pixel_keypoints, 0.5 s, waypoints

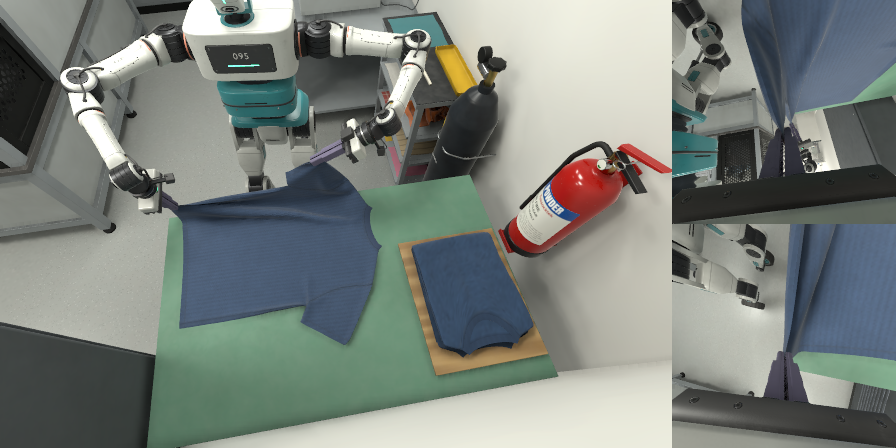R -562 -63 1110, -1 25 97, 12 96 -24, 2. L -67 -204 1030, -85 34 40, 11 86 -49, 4. Base. Camera 1823, -2 -47 -88

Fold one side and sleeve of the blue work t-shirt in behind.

R332463489349477489349482491 L520368513489402507488390511 B500500454
